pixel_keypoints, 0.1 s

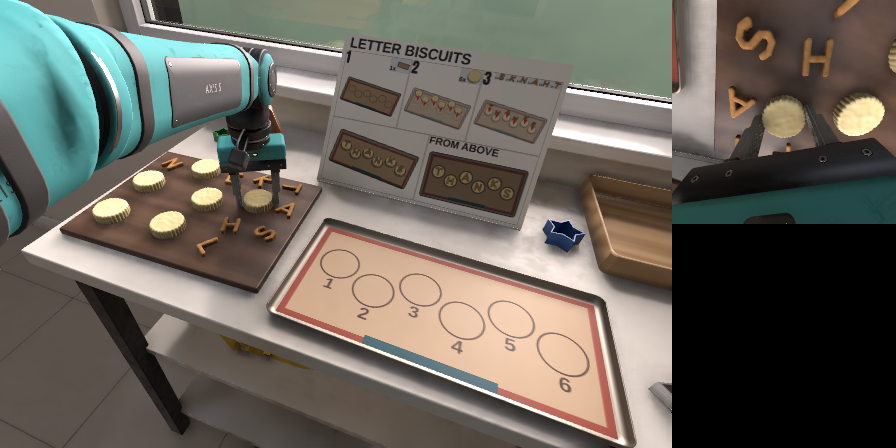R -148 -50 690, -5 76 65, -98 10 -18, 56. Camera 448, 4 -76 -65

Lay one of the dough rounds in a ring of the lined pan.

R415362484440448485402452487
